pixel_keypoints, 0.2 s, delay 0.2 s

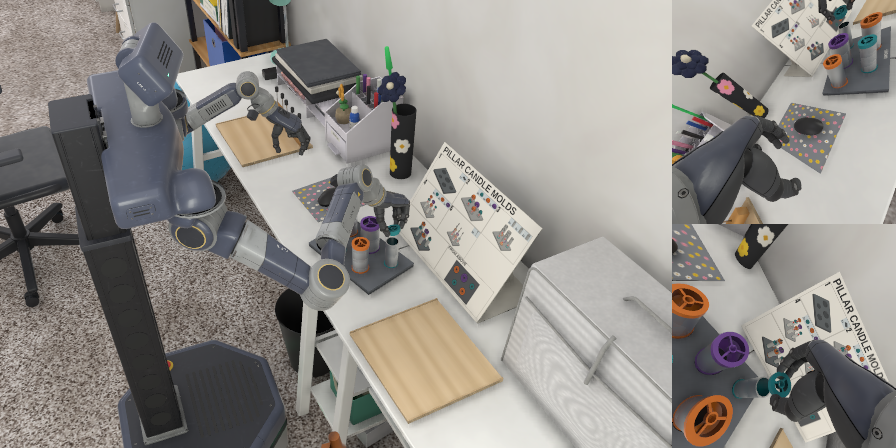R 153 10 1803, 20 85 50, 67 -49 56, 31, tips 15 23 124, 24 69 125, 6 69 125, -10 42 56, -22 42 51. L -140 -228 2064, 1 77 64, -100 -4 7, 55, tips 15 -12 125, 24 -82 125, 6 -81 125, -10 -40 66, -22 -39 59. Base. Camera 1323, -1 -76 -65

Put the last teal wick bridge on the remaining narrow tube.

R548452505551515507560505502t501517496i499492498m500493497r500500501l500500500 L451337500440387500466388500t500500500i500499500m500500500r500500500l501499500 B500500500
